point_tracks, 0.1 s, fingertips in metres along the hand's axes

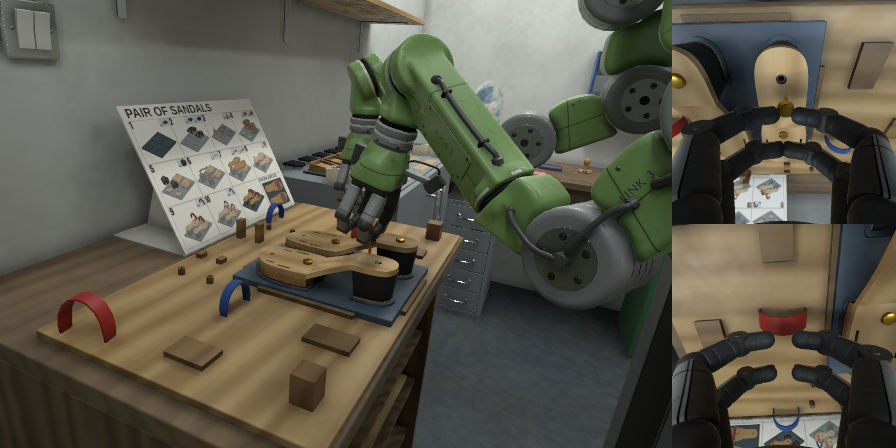R 45 -42 954, -8 94 33, -46 26 -85, 14, tips 19 -15 131, 18 15 131, -18 15 130, -18 -15 131. L 35 19 700, -28 87 41, -46 26 -85, 9, tips 19 13 131, 18 -12 131, -18 -6 129, -18 6 130. Base. Camera 365, 7 -94 -33
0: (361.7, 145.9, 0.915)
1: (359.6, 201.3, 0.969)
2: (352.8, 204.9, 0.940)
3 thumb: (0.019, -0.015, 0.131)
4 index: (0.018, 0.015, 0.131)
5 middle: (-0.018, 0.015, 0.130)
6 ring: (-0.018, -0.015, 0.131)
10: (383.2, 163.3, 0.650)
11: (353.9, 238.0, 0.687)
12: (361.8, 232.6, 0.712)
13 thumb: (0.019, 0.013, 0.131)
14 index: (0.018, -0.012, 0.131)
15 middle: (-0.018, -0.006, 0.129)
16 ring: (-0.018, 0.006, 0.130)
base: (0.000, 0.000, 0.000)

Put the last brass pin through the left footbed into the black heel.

0: (361.4, 145.9, 0.915)
1: (359.3, 201.3, 0.969)
2: (352.6, 204.8, 0.940)
10: (393.2, 166.7, 0.649)
11: (365.1, 240.8, 0.689)
12: (369.8, 237.0, 0.706)
13 thumb: (0.019, 0.009, 0.129)
14 index: (0.018, -0.004, 0.127)
15 middle: (-0.018, -0.002, 0.127)
16 ring: (-0.018, 0.002, 0.128)
